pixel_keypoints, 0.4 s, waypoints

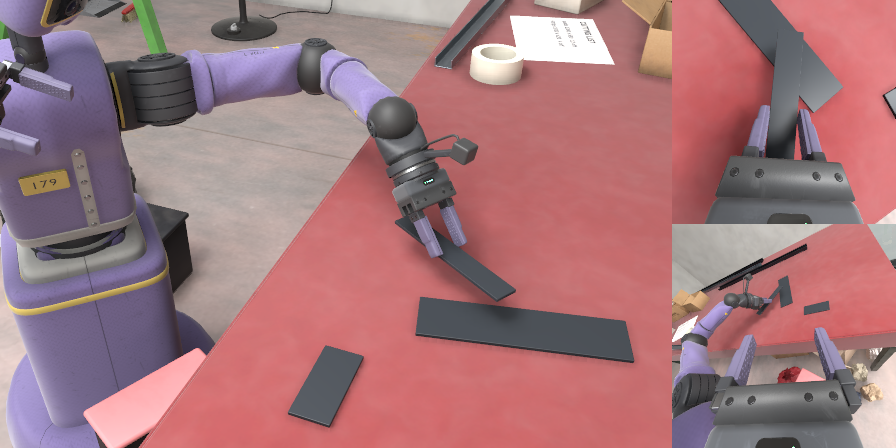R -299 -110 718, 95 31 7, -21 79 -57, 68. L 146 25 926, 40 92 -6, -83 33 -46, 32. Camera 1240, 0 -81 -58

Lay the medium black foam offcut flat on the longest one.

R116282500228295500190385500 L591453426640580444654549457
